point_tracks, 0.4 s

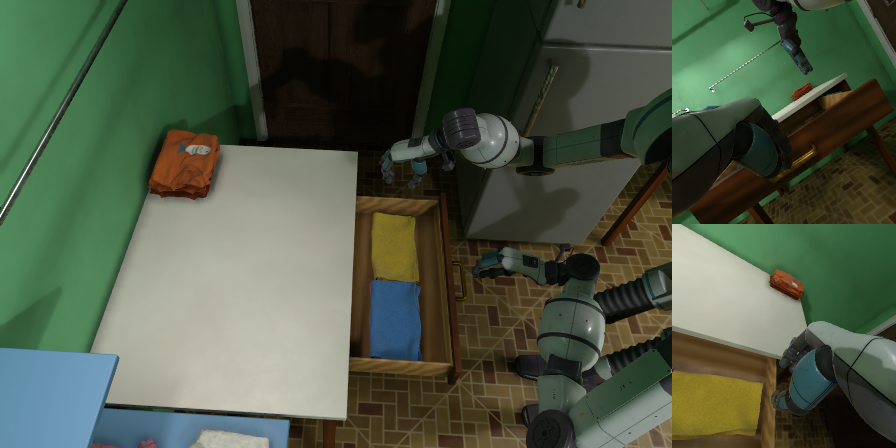R 186 -127 1421, -5 59 81, -93 -32 18, 45, tips 22 25 153, 30 91 155, 6 91 154. L 413 135 1404, -60 37 71, 77 50 39, 3, tips 22 -47 152, 30 -67 154, 6 -72 154. Base. Camera 1963, 1 -59 -81
0: (407.1, 148.9, 1.324)
1: (411.1, 182.1, 1.416)
2: (389.4, 175.1, 1.427)
3: (0.022, 0.025, 0.153)
4: (0.030, 0.091, 0.155)
5: (0.006, 0.091, 0.154)
10: (518.0, 257.2, 1.318)
11: (484.0, 272.5, 1.408)
12: (478.8, 268.8, 1.399)
13: (0.022, -0.047, 0.152)
14: (0.030, -0.067, 0.154)
15: (0.006, -0.072, 0.154)
base: (0.000, 0.000, 0.000)

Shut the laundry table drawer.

0: (402.7, 145.0, 1.323)
1: (407.6, 179.5, 1.411)
2: (386.8, 171.0, 1.429)
5: (0.006, 0.090, 0.154)
10: (515.6, 268.8, 1.363)
11: (481.2, 281.9, 1.450)
12: (476.9, 278.7, 1.442)
13: (0.023, -0.058, 0.149)
14: (0.030, -0.061, 0.152)
15: (0.006, -0.067, 0.153)
